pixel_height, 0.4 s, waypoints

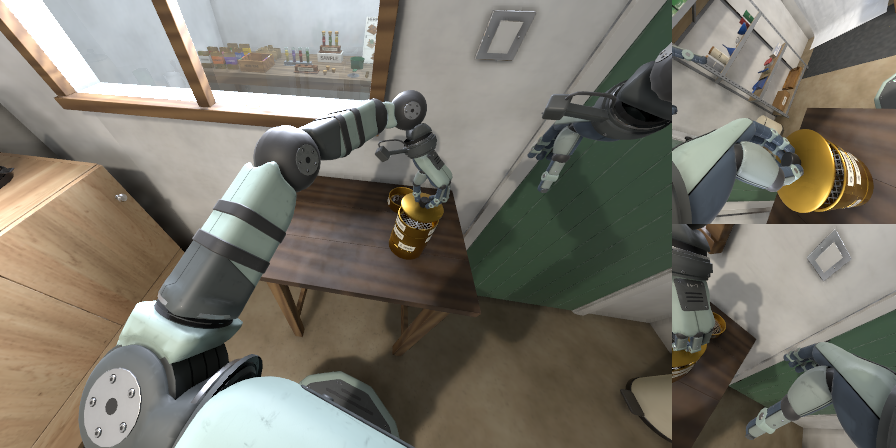R 343 228 314, 0 100 0, 40 0 92, 81, tips 13 -10 103, 18 89 104, 3 90 105, -11 90 102. L 207 369 381, 0 100 0, -78 0 63, 15, tips 13 -25 104, 18 -52 105, 4 -53 105, -10 -48 102. Camera 557, 0 76 64, 100 0 0

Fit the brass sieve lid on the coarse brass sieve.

R539167329500500500500 L423203181500500500485t500491498i500506498m500503499r500499500
